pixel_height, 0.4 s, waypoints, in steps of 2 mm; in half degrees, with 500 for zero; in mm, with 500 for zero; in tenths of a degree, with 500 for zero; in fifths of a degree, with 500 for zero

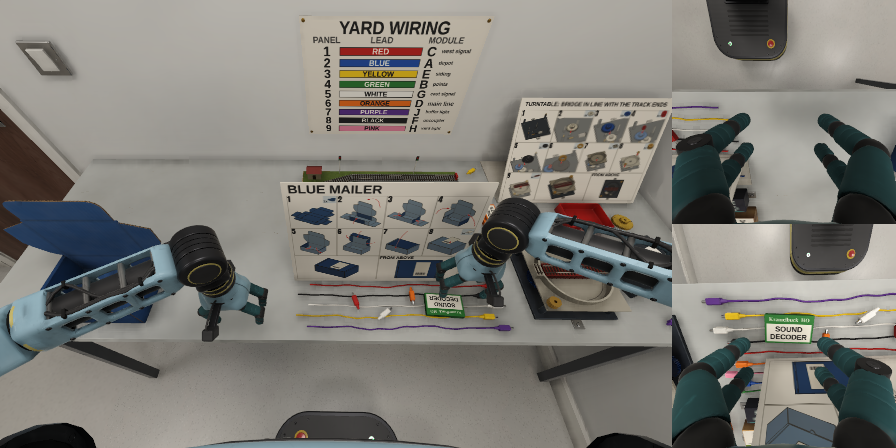R 272 590 274, 0 100 0, -100 0 2, 69, tips 19 -43 131, 19 43 131, -19 43 131, -19 -43 131. L -198 589 218, 0 100 0, -100 0 2, 70, tips 19 43 131, 19 -43 131, -19 -43 131, -19 43 131. Base. Head 1 53. Camera 1503, 0 80 60, 100 0 0

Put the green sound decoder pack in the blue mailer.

R461284456500500500499i500500500m500500500r500500500 L239309457500500500501t500500500i500499500m500499500r500500500 B500391499
